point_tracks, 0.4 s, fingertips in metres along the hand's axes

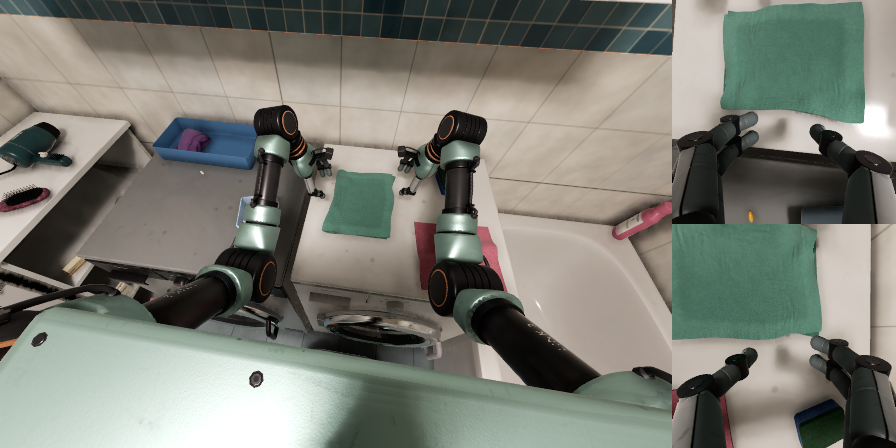R 201 -131 723, -24 25 94, 14 -95 29, 58, tips 0 -38 146, 12 37 146, -12 36 147. L -37 -119 717, 38 40 83, -14 92 -37, 56, tips 0 37 145, 12 -36 146, -12 -36 146. Base. Head 9 57. Camera 1482, 0 -54 -84
0: (427.2, 158.2, 0.611)
1: (402.4, 190.7, 0.712)
2: (403.9, 167.0, 0.735)
3 thumb: (0.000, -0.038, 0.146)
4 index: (0.012, 0.037, 0.146)
5 middle: (-0.012, 0.036, 0.147)
10: (302.0, 156.8, 0.617)
11: (320.2, 193.7, 0.703)
12: (324.3, 171.4, 0.731)
13 thumb: (0.000, 0.037, 0.145)
14 index: (0.012, -0.036, 0.146)
15 middle: (-0.012, -0.036, 0.146)
base: (0.000, 0.000, 0.000)
head: (0.149, 1.001)

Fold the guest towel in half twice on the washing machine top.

0: (440.7, 162.3, 0.587)
1: (412.7, 198.6, 0.679)
2: (413.1, 175.3, 0.710)
3 thumb: (0.000, -0.038, 0.145)
5 middle: (-0.012, 0.037, 0.146)
10: (297.3, 147.8, 0.614)
11: (313.3, 187.1, 0.701)
12: (317.9, 165.0, 0.731)
14 index: (0.012, -0.037, 0.146)
15 middle: (-0.012, -0.037, 0.146)
head: (0.147, 1.000)
